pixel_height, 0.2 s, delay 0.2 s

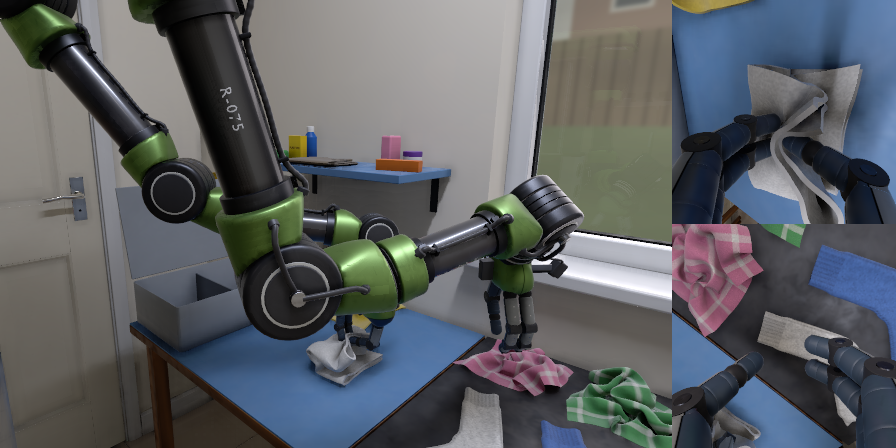R 276 320 623, 5 100 7, 8 7 -99, 35, tips 0 -26 146, 12 26 147, -12 25 147. L 34 409 774, -37 85 38, 61 53 -59, 1, tips 0 7 140, 12 -11 145, -12 -12 145. Base. Camera 467, 0 22 98, 100 -1 0

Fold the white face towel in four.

R503334147500500500501t500499500i500501500m500500500 L353343049510500507499t500482489i500520490m500520491 B500500500
